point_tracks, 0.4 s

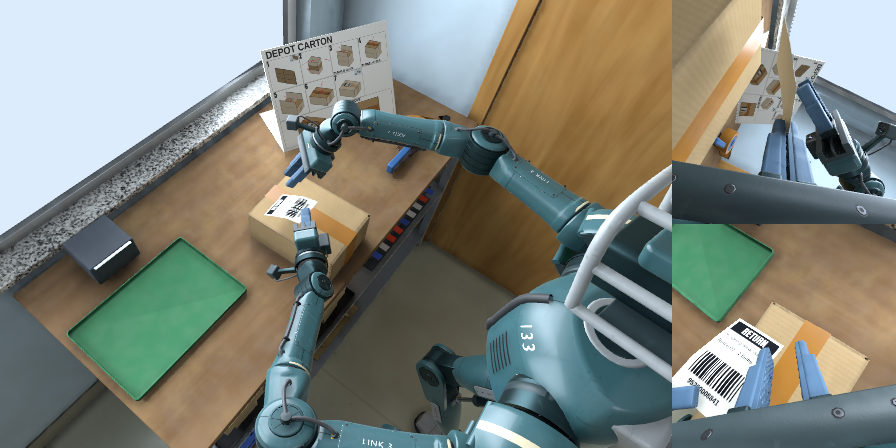R -108 -111 1069, -62 54 57, -20 -81 54, 24. L -69 -21 1022, -12 -73 67, -12 -66 -74, 0. Base. Camera 1038, 9 -56 -82
0: (319.9, 144.1, 1.000)
1: (291.2, 183.4, 1.057)
2: (288.4, 169.4, 1.081)
10: (309.3, 255.0, 0.941)
11: (304.1, 210.8, 1.014)
12: (305.6, 216.9, 1.029)
base: (0.000, 0.000, 0.000)

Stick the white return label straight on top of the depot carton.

0: (314.0, 155.0, 0.997)
1: (285.6, 194.0, 1.053)
2: (282.9, 179.7, 1.077)
10: (310.8, 258.6, 0.962)
11: (306.2, 216.1, 1.038)
12: (308.0, 222.1, 1.053)
